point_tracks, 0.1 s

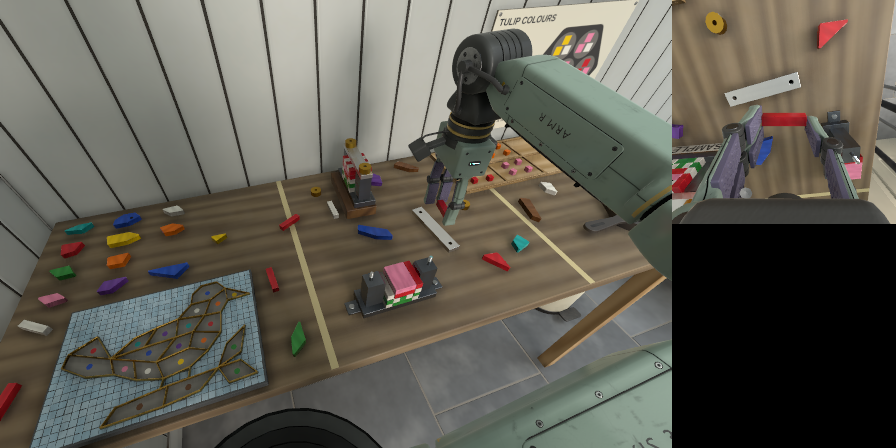R 199 -35 566, 1 70 71, 15 71 -69, 49. Base. Camera 485, 0 -71 -71
0: (461.1, 147.4, 0.480)
1: (435.5, 192.4, 0.589)
2: (450.1, 217.2, 0.542)
base: (0.000, 0.000, 0.000)

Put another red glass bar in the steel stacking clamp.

0: (449.1, 151.1, 0.445)
1: (423.6, 199.9, 0.551)
2: (438.5, 224.4, 0.508)
